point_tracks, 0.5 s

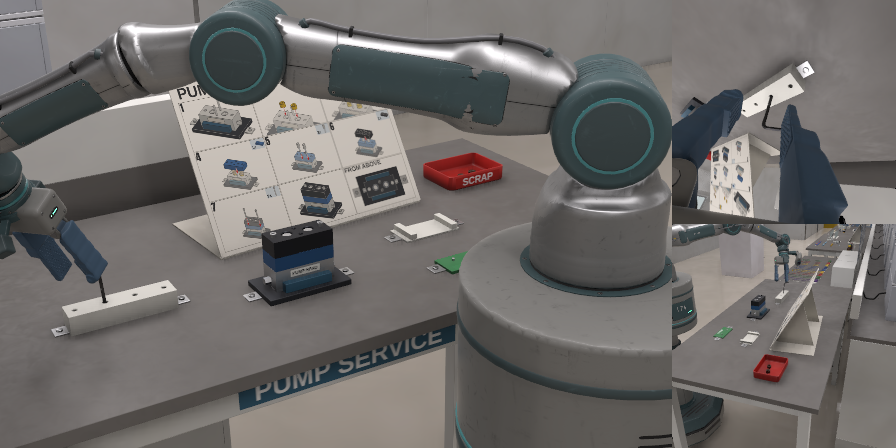R -384 61 1358, 28 65 71, -90 -8 43, 50. Base. Camera 675, -3 -92 -39
0: (19.3, 210.4, 1.273)
1: (82.4, 268.9, 1.343)
2: (43.6, 264.1, 1.373)
base: (0.000, 0.000, 0.000)

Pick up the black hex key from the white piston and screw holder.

0: (36.5, 220.1, 1.290)
1: (88.8, 277.5, 1.365)
2: (64.9, 275.7, 1.382)
